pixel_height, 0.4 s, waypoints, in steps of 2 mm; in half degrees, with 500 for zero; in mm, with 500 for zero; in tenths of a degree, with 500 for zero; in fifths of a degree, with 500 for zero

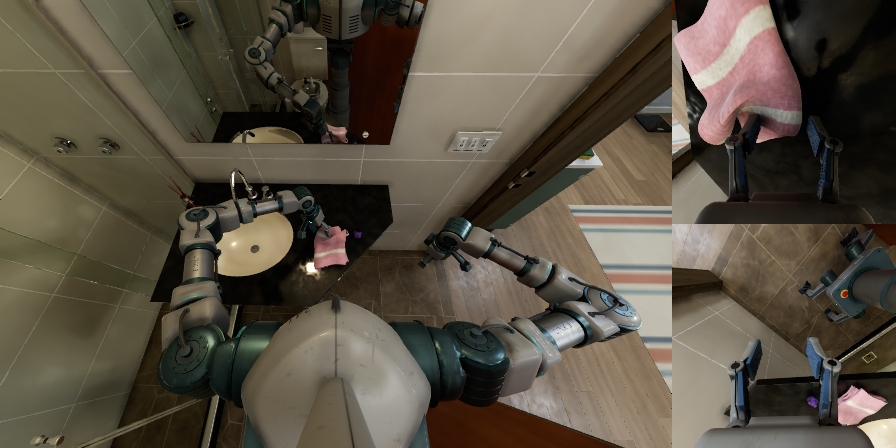R 333 780 272, 0 100 0, -73 0 -69, 58. L -65 858 420, 24 96 -11, -88 27 39, 61. Base. Head 0 62. Camera 1771, 0 88 47, 100 0 0

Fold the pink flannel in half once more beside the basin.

R427257495500500500500 L320230455500500500500 B500500500 E500500
